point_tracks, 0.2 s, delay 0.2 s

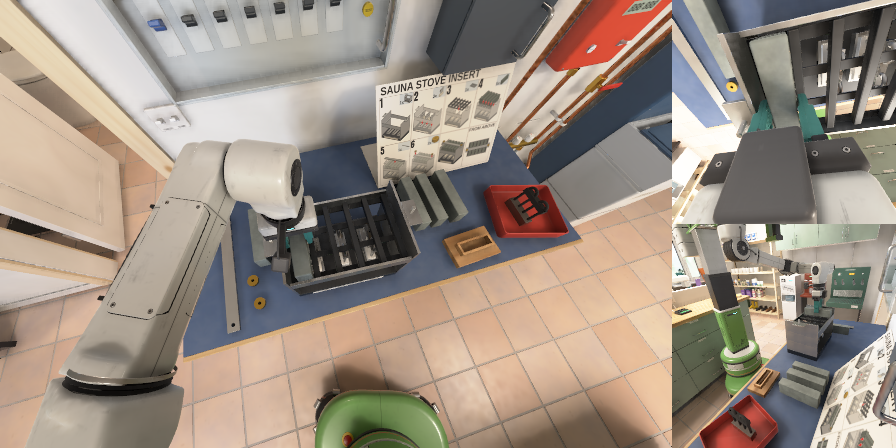R -83 30 480, 0 41 91, 97 -21 10, 39. Camera 652, 0 -41 -91
0: (284.8, 211.5, 0.371)
1: (282.4, 239.9, 0.477)
2: (309.6, 234.2, 0.483)

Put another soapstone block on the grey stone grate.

0: (278.0, 198.8, 0.333)
1: (277.0, 232.8, 0.440)
2: (306.5, 226.6, 0.446)
